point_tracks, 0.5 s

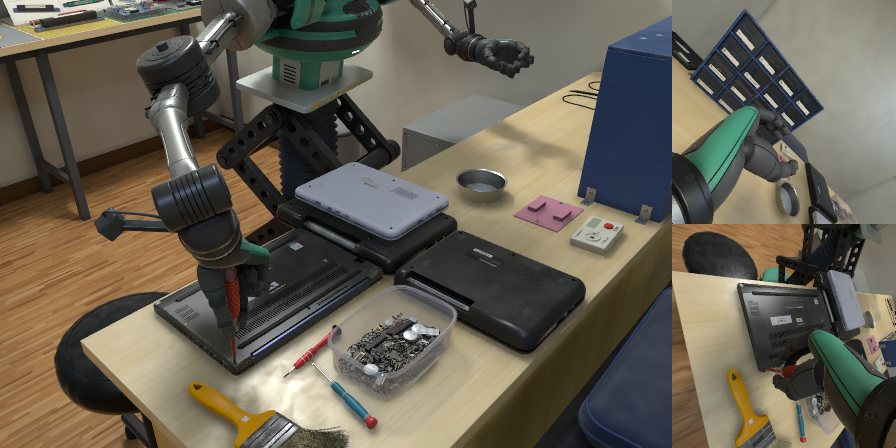R -132 125 767, 11 94 31, 6 -32 95, 10, tips 16 32 124, 24 58 125, 6 56 124, -10 44 56, -22 42 50. L 373 -357 1317, -19 52 -83, -98 -5 20, 42, tips 15 -18 124, 23 -75 126, 6 -75 125, -10 -40 66, -21 -39 60. Base. Camera 584, -2 -86 -51
0: (215.7, 232.8, 0.730)
1: (228.7, 327.2, 0.753)
2: (234.0, 316.1, 0.781)
3: (0.016, 0.032, 0.124)
4: (0.024, 0.058, 0.125)
5: (0.006, 0.056, 0.124)
6: (-0.010, 0.044, 0.056)
7: (-0.022, 0.042, 0.050)
10: (504.1, 43.9, 1.417)
11: (491.6, 59.1, 1.323)
12: (520.9, 59.2, 1.311)
13: (0.015, -0.018, 0.124)
14: (0.023, -0.075, 0.126)
15: (0.006, -0.075, 0.125)
16: (-0.010, -0.040, 0.066)
17: (-0.021, -0.039, 0.060)
base: (0.000, 0.000, 0.000)

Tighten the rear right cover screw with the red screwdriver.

0: (204.4, 228.8, 0.719)
1: (232.2, 318.5, 0.753)
2: (228.4, 311.9, 0.772)
3: (0.017, 0.049, 0.118)
4: (0.022, 0.049, 0.122)
5: (0.006, 0.051, 0.122)
7: (-0.021, 0.042, 0.050)
10: (504.2, 43.9, 1.416)
11: (491.7, 59.2, 1.323)
12: (521.1, 59.3, 1.311)
13: (0.015, -0.018, 0.125)
16: (-0.010, -0.041, 0.066)
